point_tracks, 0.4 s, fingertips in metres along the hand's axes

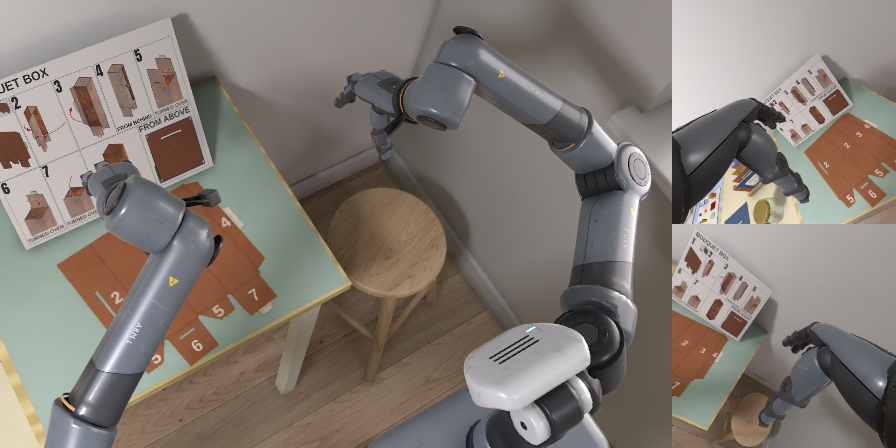R 46 -154 1262, -14 45 88, -51 -80 33, 96, tips 17 -13 122, 29 106 123, 6 107 125, -18 107 121. L -287 -15 1124, -14 45 88, 51 80 -33, 96, tips 17 13 122, 29 -106 123, 6 -107 125, -18 -107 121. Base. Camera 1482, 13 -45 -88
0: (378.5, 78.7, 1.156)
1: (383.5, 153.5, 1.243)
2: (345.5, 97.8, 1.281)
3 thumb: (0.017, -0.013, 0.122)
4 index: (0.029, 0.106, 0.123)
5 middle: (0.006, 0.107, 0.125)
6 ring: (-0.018, 0.107, 0.121)
10: (122.7, 168.6, 1.018)
11: (148.4, 245.7, 1.104)
12: (113.7, 180.3, 1.143)
13 thumb: (0.017, 0.013, 0.122)
14 index: (0.029, -0.106, 0.123)
15 middle: (0.006, -0.107, 0.125)
16 ring: (-0.018, -0.107, 0.121)
base: (0.000, 0.000, 0.000)

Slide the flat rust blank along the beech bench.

0: (372.9, 78.5, 1.156)
1: (378.9, 153.2, 1.243)
2: (340.9, 97.8, 1.281)
10: (116.9, 169.4, 1.019)
11: (143.6, 246.3, 1.105)
12: (109.0, 181.0, 1.144)
base: (-0.001, 0.000, -0.003)
